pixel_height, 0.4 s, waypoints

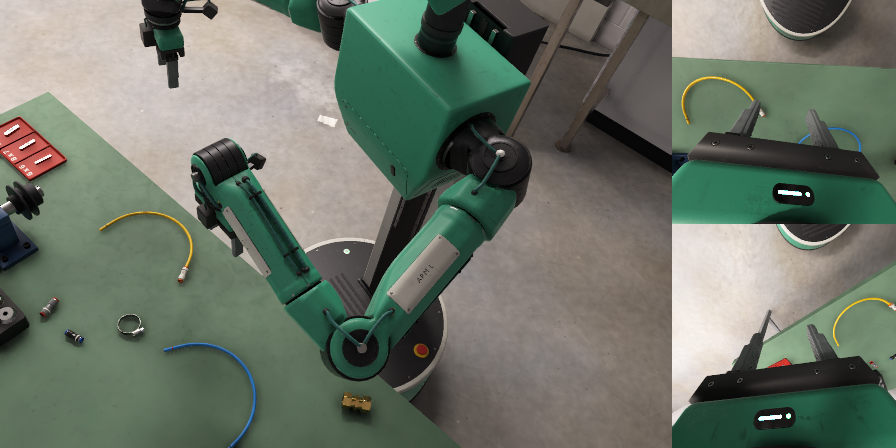R -225 878 1058, 1 100 0, 42 0 -91, 66. L -68 977 715, 5 100 4, 66 0 -75, 69. Base. Camera 1117, 12 78 61, 99 -15 0

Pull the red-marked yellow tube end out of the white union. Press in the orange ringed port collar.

R164115194500539501455 L238246125514460489473 B500500500
